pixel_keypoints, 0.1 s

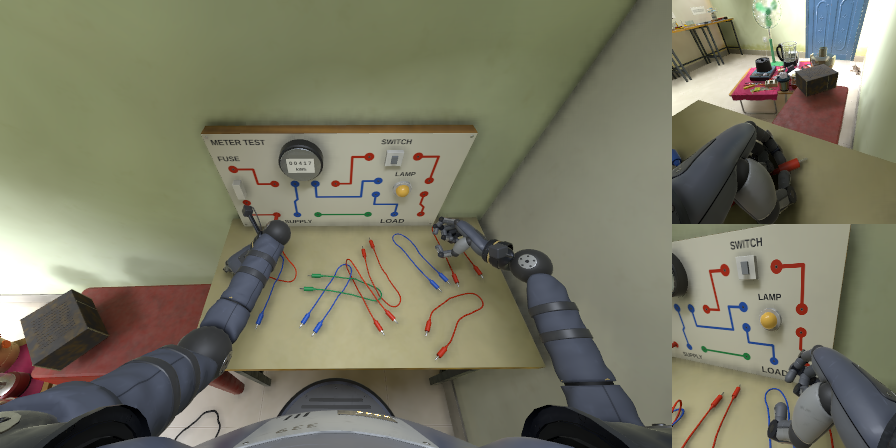R 272 47 693, -67 29 68, 0 -92 40, 17, tips 17 25 106, 17 69 108, 6 44 74, -10 40 66, -22 39 60. L -307 125 793, -34 27 90, 71 -56 44, 1, tips 17 -34 105, 19 -57 107, 6 -43 70, -10 -40 62, -21 -40 56. Base. Head 0 52. Camera 694, 0 -62 -78

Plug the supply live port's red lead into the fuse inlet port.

R641506500597535498595513503t500500500i499500500m500500499r500500501l500500500 L403548500405555498402559503t500495497i501508497m500500497r500500497l500500498 E500500
